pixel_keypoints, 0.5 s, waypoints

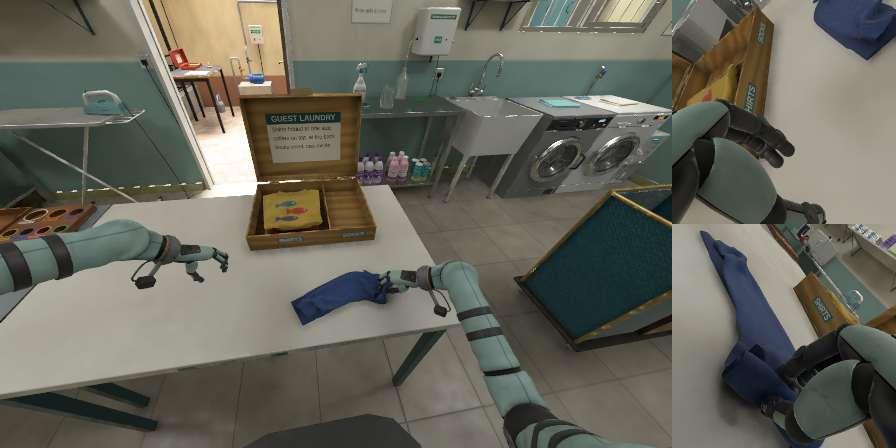R 150 197 667, -30 62 72, -87 -49 5, 3, tips 14 36 101, 18 51 105, 4 51 104. L -325 129 587, -1 74 67, -78 41 -47, 43, tips 13 -12 105, 18 -67 106, 4 -67 105. Base. Head -9 37. Camera 1410, 1 -74 -68

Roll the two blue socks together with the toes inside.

R556555494550594485546591489t505531480i498473486m500487495 L357525500361582497389562503t500500500i500500500m500500500 B500500500 E500500
